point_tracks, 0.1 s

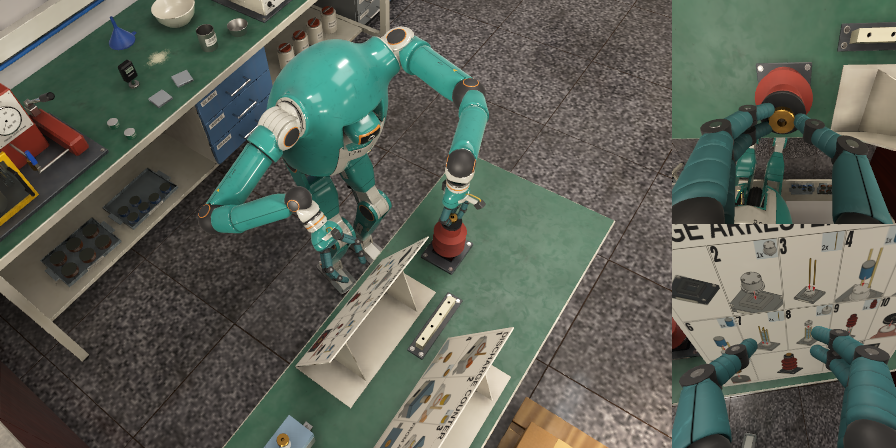R 43 119 1543, 60 77 20, -68 63 -38, 59, tips 0 -39 145, 12 38 147, -12 37 146. L 327 -19 1622, 8 56 83, -66 65 -38, 21, tips 0 19 145, 12 -18 147, -12 -20 146. Base. Camera 1531, -8 -57 -82
0: (323.9, 233.0, 1.519)
1: (361.0, 257.9, 1.558)
2: (341.1, 277.4, 1.528)
3: (0.000, -0.039, 0.145)
4: (0.012, 0.038, 0.147)
5: (-0.012, 0.037, 0.146)
10: (455.5, 190.4, 1.522)
11: (447.2, 220.9, 1.614)
12: (455.7, 211.3, 1.630)
13: (0.000, 0.019, 0.145)
14: (0.012, -0.018, 0.147)
15: (-0.012, -0.020, 0.146)
base: (0.000, 0.000, 0.000)

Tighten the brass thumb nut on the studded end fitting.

0: (323.9, 233.0, 1.519)
1: (361.1, 257.8, 1.558)
2: (341.0, 277.4, 1.528)
5: (-0.012, 0.038, 0.146)
10: (455.0, 190.2, 1.523)
11: (446.7, 217.7, 1.620)
12: (455.2, 214.4, 1.624)
13: (0.000, 0.010, 0.142)
14: (0.012, -0.012, 0.145)
15: (-0.012, -0.014, 0.145)
